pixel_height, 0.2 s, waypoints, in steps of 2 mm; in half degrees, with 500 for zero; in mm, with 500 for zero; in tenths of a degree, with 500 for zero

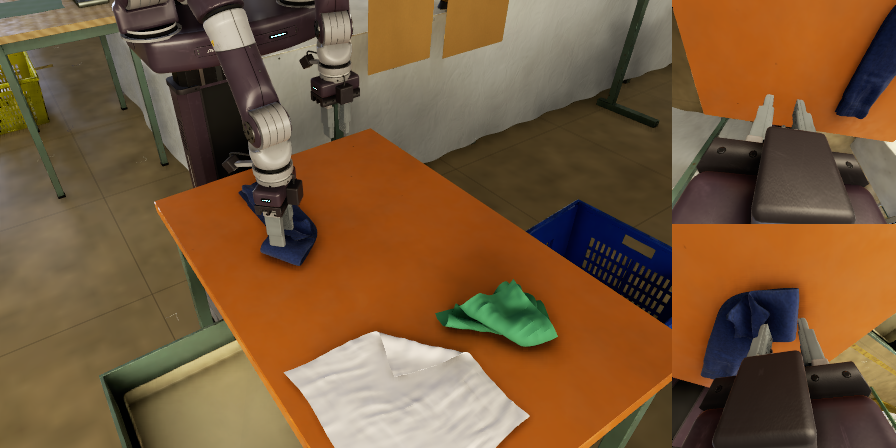R -121 621 770, 1 100 1, -24 2 -97, 39. L -16 558 1054, 0 100 0, -84 0 -54, 30. Base. Camera 1481, -2 62 79, 100 3 0

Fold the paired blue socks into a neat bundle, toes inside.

R281239418503510499511 L335128461 B500500500
